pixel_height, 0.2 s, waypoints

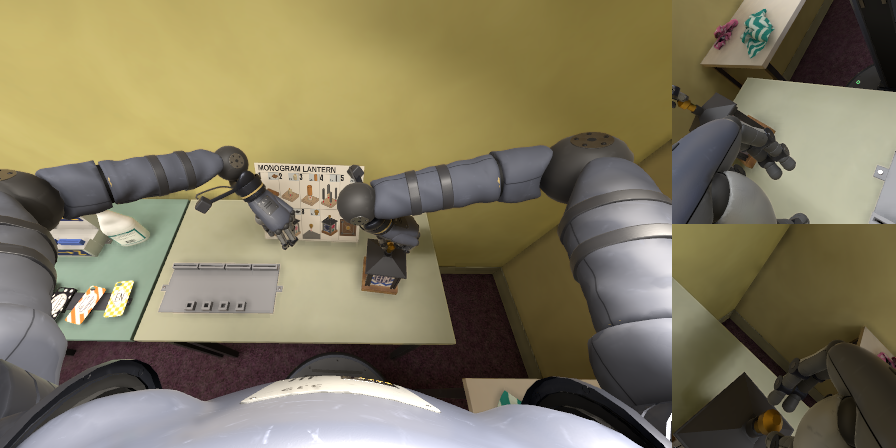R 138 542 303, 0 100 0, 99 0 17, 21, tips 10 27 124, 24 61 125, 6 64 126, -10 43 56, -22 42 51. L -151 580 337, 0 100 0, -81 0 59, 39, tips 15 -20 124, 24 -74 126, 6 -74 125, -10 -40 66, -21 -39 59. Base. Camera 757, 0 84 55, 100 0 0

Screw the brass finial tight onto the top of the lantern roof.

R397231244500500500526t502485500i500518500m500516500r500500504l500498504 L278237176500500500501t500500500i500500500m500500500r500500500l500500500 B500500500
